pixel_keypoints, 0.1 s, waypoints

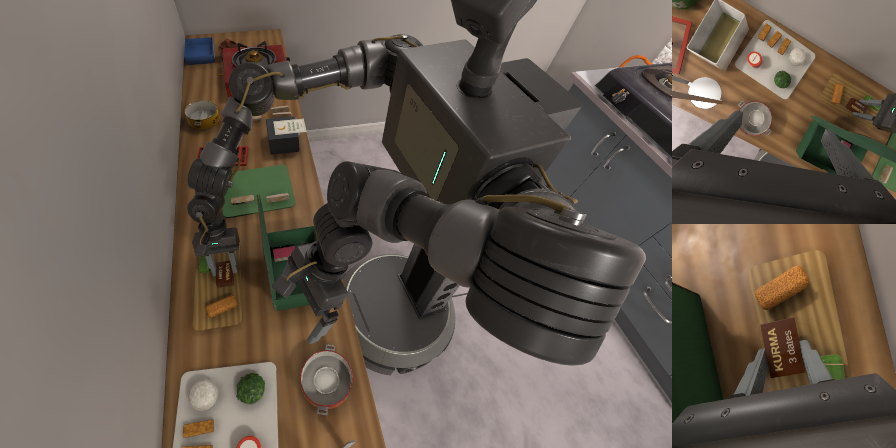R -313 127 977, 4 84 55, -98 14 -14, 44. L -66 154 639, -36 68 64, -48 -73 50, 110. Base. Camera 931, 4 -58 -82

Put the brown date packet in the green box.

R377503477397554478375559479 L485564501449580500479669501 B500500500
